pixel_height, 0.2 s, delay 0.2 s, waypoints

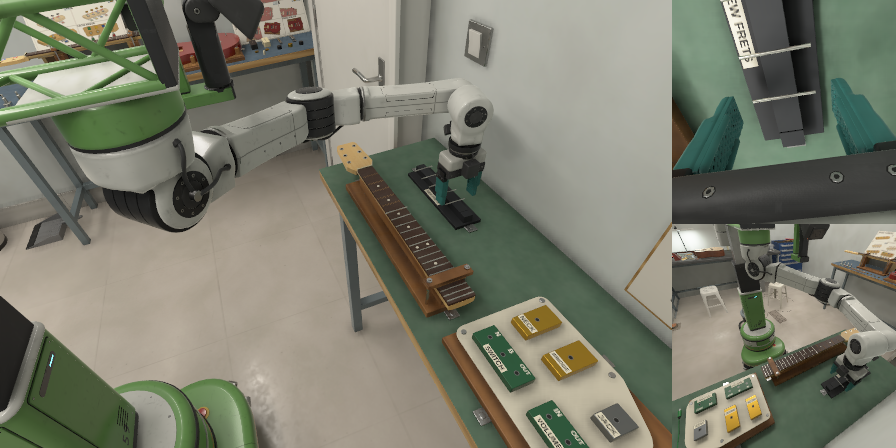R 244 607 735, 0 100 0, 94 0 33, 76. Base. Camera 662, -6 68 73, 100 9 0

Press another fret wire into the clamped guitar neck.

R454196045500499499500 B499500500
